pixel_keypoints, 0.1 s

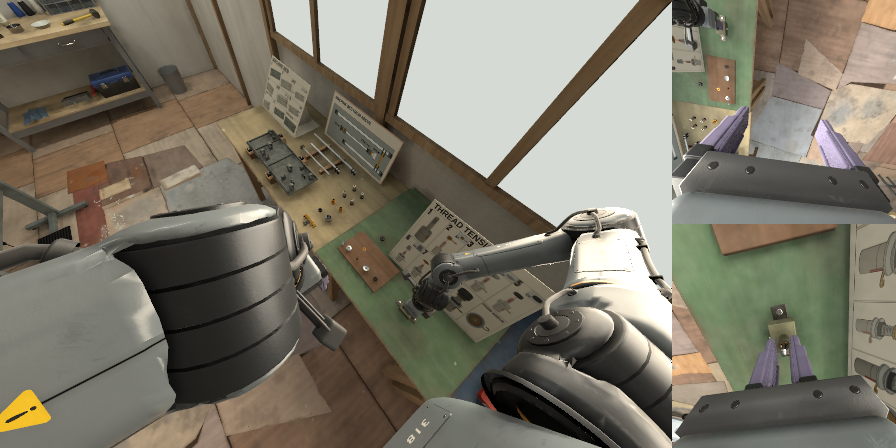R 262 294 781, 1 51 86, 80 -52 30, 19. L -70 128 375, 0 51 86, -80 52 -30, 94. Base. Camera 879, 0 -51 -86

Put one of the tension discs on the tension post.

R586612490 B500500500
